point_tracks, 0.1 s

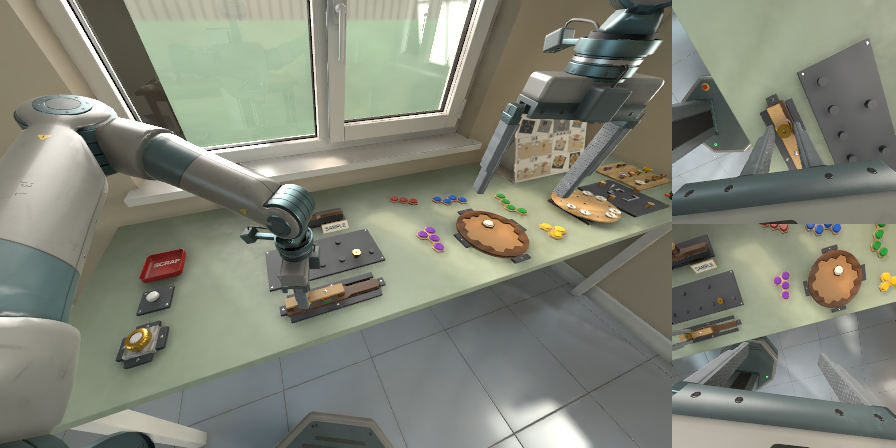R 325 -65 394, 0 74 67, 100 6 -7, 128. L -76 171 541, 0 74 67, -2 -67 74, 35. Camera 540, 0 -74 -67
0: (569.0, 112.6, 0.313)
1: (477.1, 184.0, 0.399)
2: (566.3, 188.2, 0.389)
10: (297.7, 263.3, 0.460)
11: (304.2, 284.1, 0.561)
12: (302.4, 305.1, 0.520)

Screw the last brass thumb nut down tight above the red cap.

0: (568.9, 112.7, 0.313)
1: (477.0, 184.0, 0.399)
2: (566.2, 188.2, 0.389)
10: (297.7, 256.5, 0.450)
11: (303.7, 279.0, 0.551)
12: (303.0, 300.0, 0.511)
